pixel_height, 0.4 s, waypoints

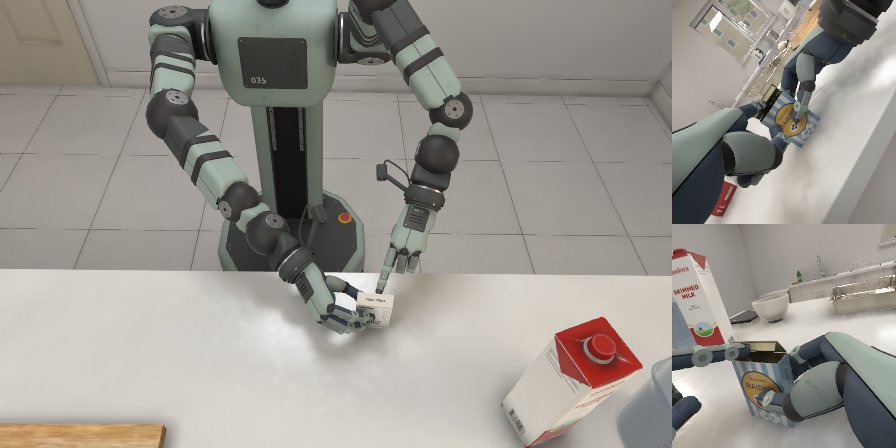R 63 683 390, 90 41 -10, -6 -13 -99, 15, tips 14 23 105, 18 51 106, 3 50 105, -11 47 103. L 114 680 462, -10 95 -29, 32 30 90, 0, tips 24 -65 80, 23 -120 82, 5 -30 61, -8 -28 56. Camera 724, 2 77 64, 100 -2 0

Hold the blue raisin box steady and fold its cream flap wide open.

R365311039500500500485t498510498i499493498m500498499r501496498 L394278048500500500500t500500500i500499499m500501500r500501501
